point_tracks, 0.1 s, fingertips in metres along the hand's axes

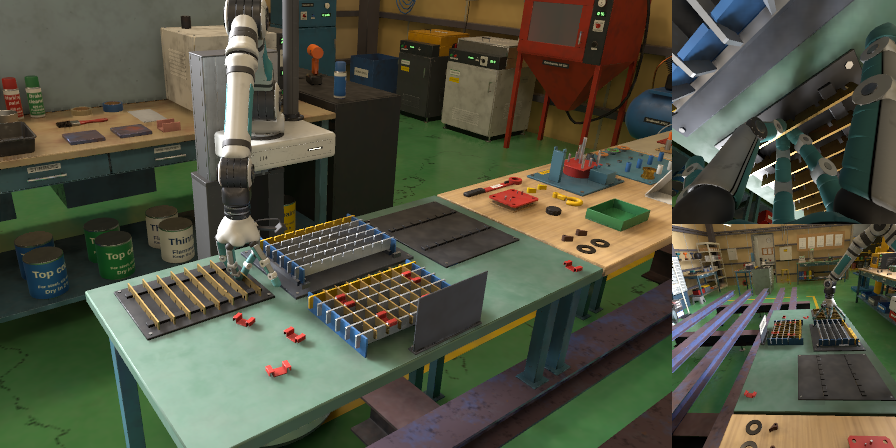R -229 115 1383, -3 91 41, -81 22 -54, 2, tips 0 -9 147, 111 -36 131, 6 7 149, -6 7 149, -111 -36 131. Base. Camera 703, 3 -91 -41
0: (237.3, 225.6, 1.334)
1: (243.5, 269.8, 1.389)
2: (235.2, 272.2, 1.377)
3 thumb: (0.000, -0.009, 0.147)
4 index: (0.111, -0.036, 0.131)
5 middle: (0.006, 0.007, 0.149)
6 ring: (-0.006, 0.007, 0.149)
7 little: (-0.111, -0.036, 0.131)
base: (0.000, 0.000, 0.000)

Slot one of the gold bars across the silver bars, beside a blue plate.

0: (237.0, 225.2, 1.333)
1: (242.8, 269.5, 1.388)
2: (235.3, 271.7, 1.378)
3 thumb: (0.000, -0.004, 0.144)
4 index: (0.105, -0.034, 0.136)
5 middle: (0.001, 0.002, 0.144)
6 ring: (-0.002, 0.003, 0.144)
7 little: (-0.105, -0.034, 0.136)
